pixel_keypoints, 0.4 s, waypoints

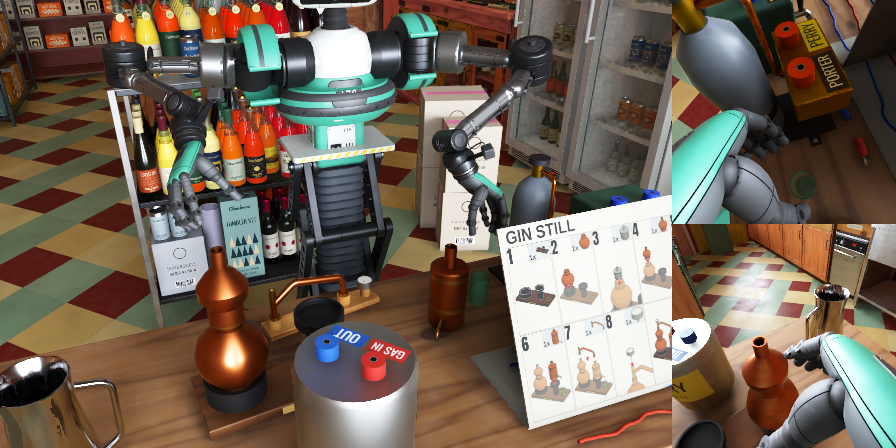R -220 -30 1044, 58 81 9, -47 42 -77, 96, tips 15 -12 123, 21 105 124, 3 105 125, -13 106 121, -28 103 103. L 342 13 1291, -3 100 6, -88 0 -47, 65, tips 15 -7 124, 21 -86 126, 4 -87 125, -12 -87 122, -27 -87 110. Base. Camera 811, -3 -89 -46

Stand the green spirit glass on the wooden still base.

R341395499400456499360495499t500500500i500499500m500500500r500500500l500500500 L638481547628559540656553542t500500500i500500500m500500500r500500500l500497500 B500500500
